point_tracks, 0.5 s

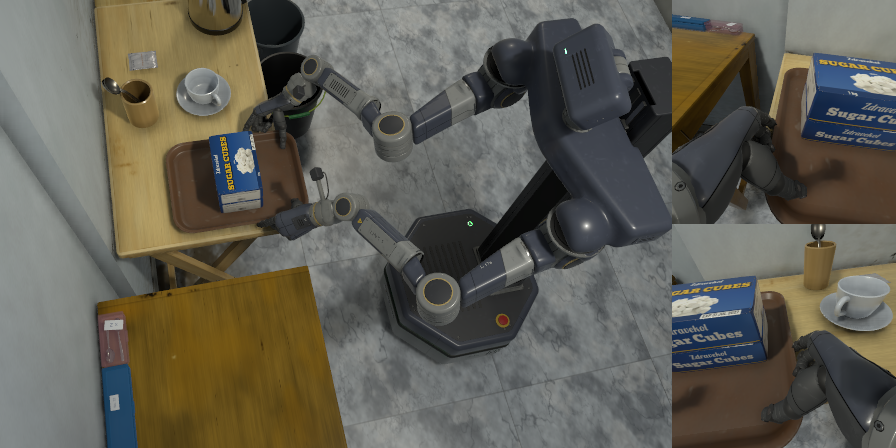R -193 -223 1711, -16 89 42, -98 -19 3, 63, tips 15 -3 124, 10 105 122, 6 43 74, -10 40 66, -21 39 60. L -149 -31 1626, -41 -19 89, 81 -52 27, 62, tips 15 4 124, 10 -103 123, 6 -44 74, -10 -40 66, -21 -39 59. Camera 1487, 9 -42 -90
0: (268.3, 96.4, 1.660)
1: (278.5, 142.7, 1.710)
2: (248.3, 137.2, 1.712)
3: (0.015, -0.003, 0.124)
4: (0.010, 0.105, 0.122)
5: (0.006, 0.043, 0.074)
6: (-0.010, 0.040, 0.066)
7: (-0.021, 0.039, 0.060)
10: (293.4, 219.3, 1.519)
11: (290.2, 202.7, 1.637)
12: (263.2, 219.1, 1.615)
13: (0.015, 0.004, 0.124)
14: (0.010, -0.103, 0.123)
15: (0.006, -0.044, 0.074)
16: (-0.010, -0.040, 0.066)
17: (-0.021, -0.039, 0.059)

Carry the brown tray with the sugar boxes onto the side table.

0: (268.6, 100.7, 1.662)
1: (275.8, 146.4, 1.711)
2: (251.1, 142.3, 1.710)
4: (0.021, 0.082, 0.127)
6: (-0.010, 0.041, 0.065)
7: (-0.021, 0.039, 0.059)
10: (293.9, 216.2, 1.527)
11: (287.6, 201.4, 1.643)
12: (265.7, 213.3, 1.624)
13: (0.015, 0.005, 0.124)
14: (0.021, -0.087, 0.127)
16: (-0.010, -0.040, 0.065)
